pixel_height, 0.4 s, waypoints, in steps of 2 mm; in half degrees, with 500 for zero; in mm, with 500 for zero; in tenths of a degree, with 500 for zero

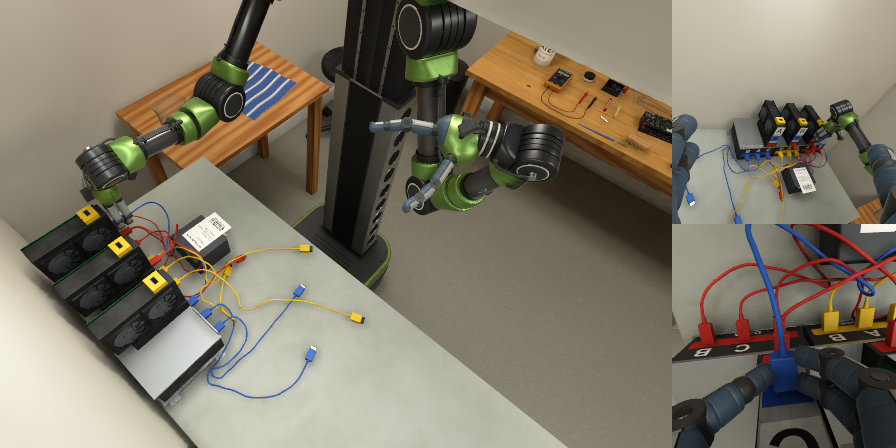R -499 908 594, 0 99 -12, 76 -8 -64, 13, tips 0 -15 143, 12 15 146, -12 15 146. L 137 508 464, -91 29 -29, -38 -34 86, 126, tips 0 75 145, 12 -74 147, -12 -74 147. Base. Camera 1934, 6 83 55, 100 -7 0

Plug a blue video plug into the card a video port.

R117218513500501500487t500530482i500473486m500473487 L392165713500500500500
